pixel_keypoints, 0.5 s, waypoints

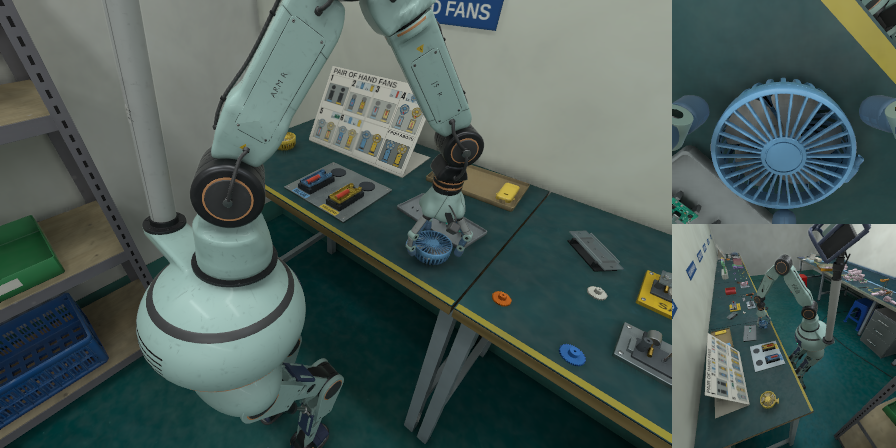R 227 42 787, -1 78 63, -85 -33 40, 103, tips 0 -59 147, 51 30 147, -51 30 147. Base. Camera 572, 0 -78 -63

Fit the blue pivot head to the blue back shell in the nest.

R606463501619539503572513499t500502500i498498500m503498500 B500500500
